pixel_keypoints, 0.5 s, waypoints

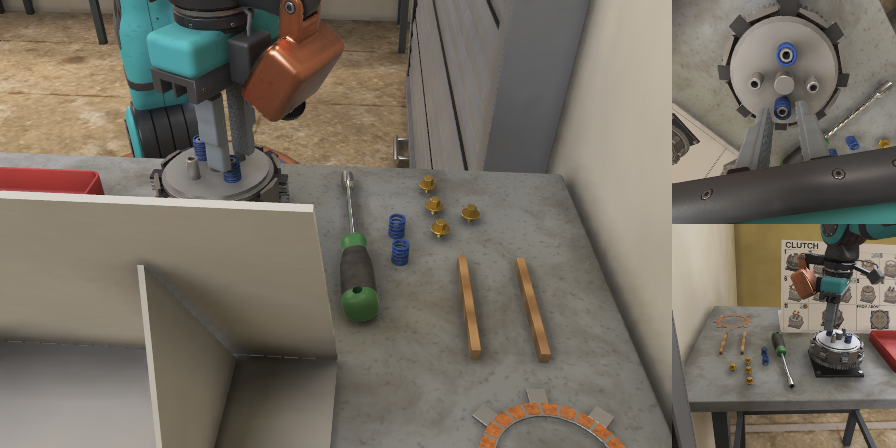R -97 -70 555, 0 79 61, 53 -52 67, 24. Camera 391, 0 -79 -61

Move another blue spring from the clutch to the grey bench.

R379214514378418513410387512
